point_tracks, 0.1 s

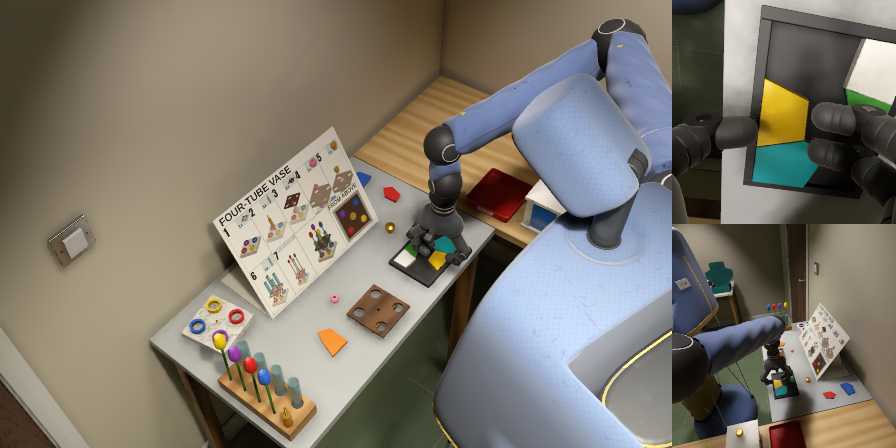R 264 79 1816, 5 66 75, -83 -40 40, 38, tips 0 -31 159, 15 29 160, -15 29 161. Base. Camera 1460, -5 -66 -75
0: (440.5, 222.7, 1.726)
1: (447.5, 258.2, 1.804)
2: (427.7, 248.9, 1.827)
3: (0.000, -0.031, 0.159)
4: (0.015, 0.029, 0.160)
5: (-0.015, 0.029, 0.161)
base: (0.000, 0.000, 0.000)

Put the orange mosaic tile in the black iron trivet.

0: (437.9, 220.8, 1.710)
1: (445.8, 257.2, 1.788)
2: (422.9, 246.2, 1.814)
3: (0.000, -0.037, 0.161)
4: (0.015, 0.037, 0.165)
5: (-0.015, 0.037, 0.166)
